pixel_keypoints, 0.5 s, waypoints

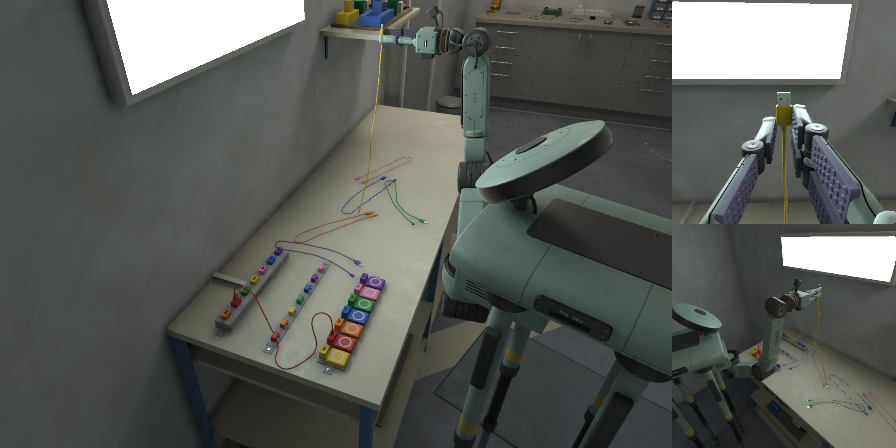R 143 -520 1265, -91 -19 36, 41 -53 75, 15. Base. Camera 1810, -1 -82 -57

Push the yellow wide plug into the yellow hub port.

R574282467536315492538309487 B500500500
